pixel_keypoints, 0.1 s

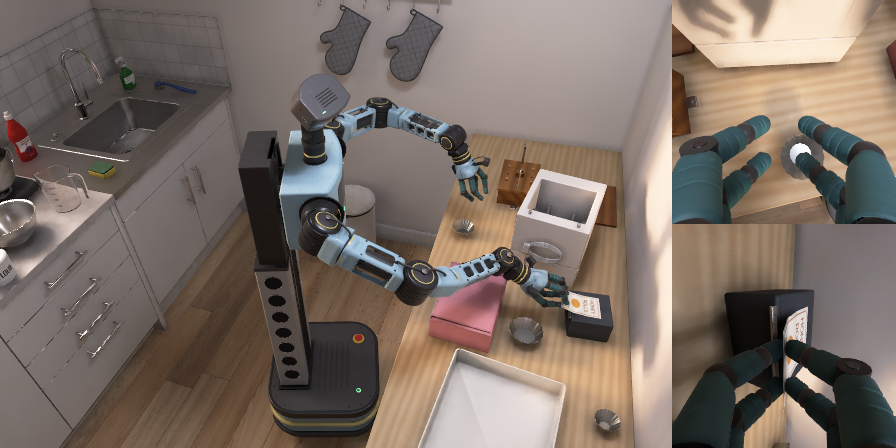R 655 214 1539, 87 49 12, 42 -59 -69, 0, tips 19 -5 130, 19 8 131, -19 7 130, -19 -6 131. L 483 -102 1812, 47 81 35, -56 58 -59, 22, tips 18 19 132, 19 -19 131, -19 -19 131, -19 19 131. Base. Camera 1306, -7 -76 -65

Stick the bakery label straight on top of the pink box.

R687562482720593482725588482t500503498i500495498m500496498r500504499 L626408495637460494643447497t500500500i500500500m500500500r500501501 B500500500
